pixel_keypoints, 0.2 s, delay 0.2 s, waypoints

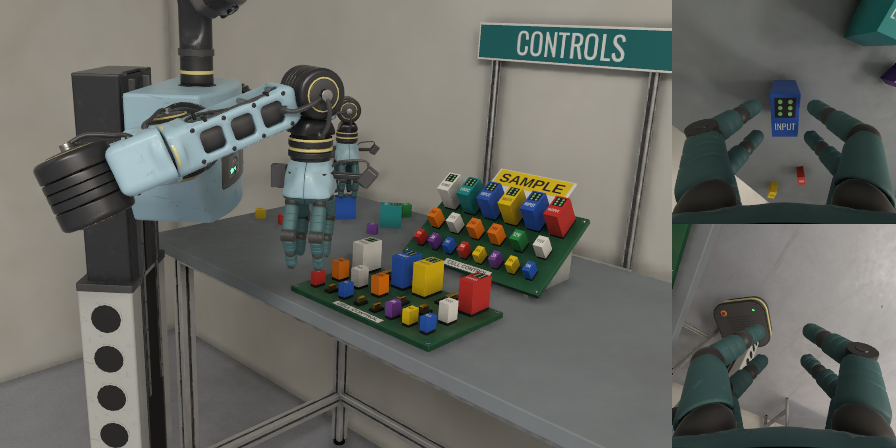R -37 40 980, -3 96 28, -16 27 -95, 36, tips 18 -26 131, 19 26 131, -19 26 131, -19 -26 131. L 25 -93 1939, -3 96 28, 21 28 -94, 44, tips 19 30 131, 19 -30 131, -19 -30 131, -19 30 131. Base. Camera 541, 2 -96 -28

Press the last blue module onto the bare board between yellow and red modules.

R474415500476533498468551502i500500500m500499500r500500500 L509393502510461504505453500t500497500i500503500m500503500r500498500 B500500500
